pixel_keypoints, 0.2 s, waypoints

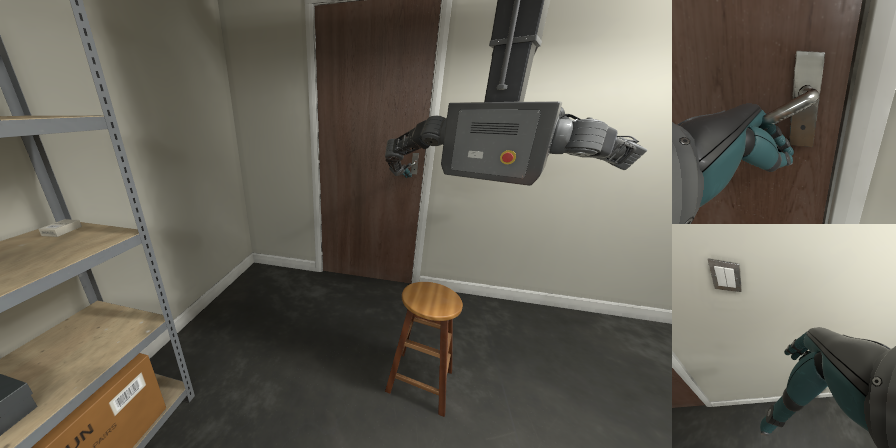R 1014 -393 1542, -29 78 56, 64 -28 71, 96, tips 15 -12 123, 21 106 124, 4 106 125, -13 107 122. L 528 -348 2060, 67 48 57, 9 71 -70, 0, tips 15 -41 124, 21 -52 126, 4 -50 125, -12 -51 122. Base. Camera 1397, -1 -92 -38

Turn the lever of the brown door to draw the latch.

R702357499685391499689388499 L564413500574429500573427500t501488495i499509497m500503498r500500500 B500500500
